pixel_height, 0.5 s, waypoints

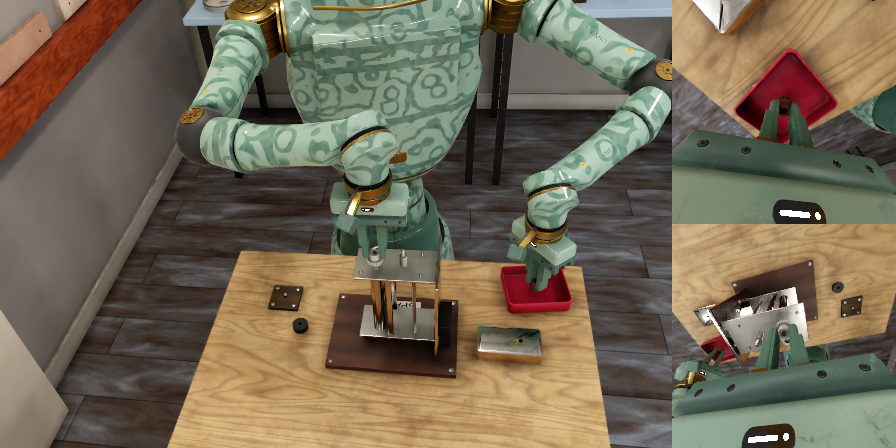R -8 722 731, 1 100 1, -99 1 17, 15. L 287 914 817, 0 100 -1, -51 1 86, 15. Camera 955, -6 67 74, 100 10 0

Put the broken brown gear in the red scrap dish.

R374254220500500500495 L535282030500500500495
